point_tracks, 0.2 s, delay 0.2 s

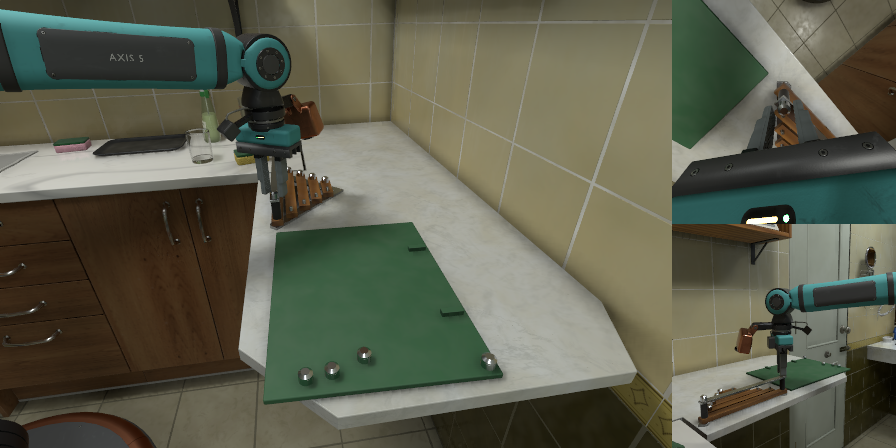R -120 -69 699, 3 87 49, -92 -17 34, 26. Camera 1270, -3 -87 -49
0: (265.7, 125.1, 0.640)
1: (283.6, 188.9, 0.691)
2: (262.9, 185.8, 0.706)

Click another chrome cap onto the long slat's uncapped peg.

0: (269.8, 106.7, 0.584)
1: (288.4, 178.1, 0.633)
2: (267.2, 174.2, 0.652)
